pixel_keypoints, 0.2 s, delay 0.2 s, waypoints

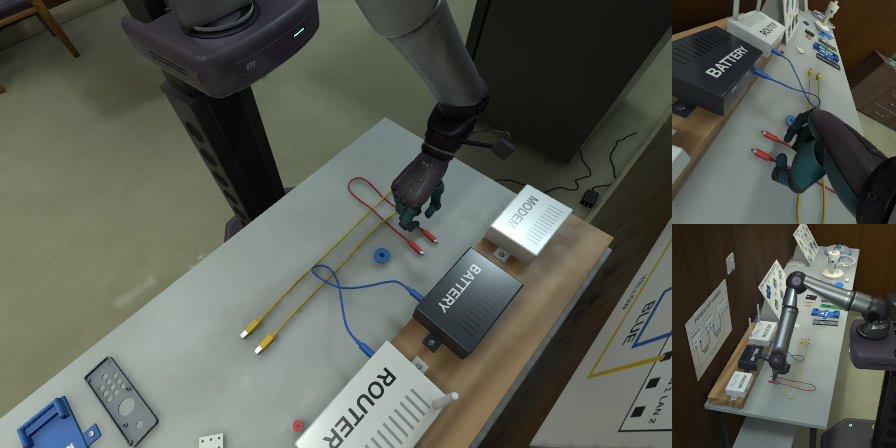R 168 -4 671, 18 64 74, -77 56 -30, 10, tips 17 29 106, 18 64 107, 7 44 74, -10 41 66, -22 39 59. Base. Camera 621, -7 -53 -85

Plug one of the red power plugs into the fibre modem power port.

R585433534590490530578505528t500499500i500500500m500500500l500500500 B500500500
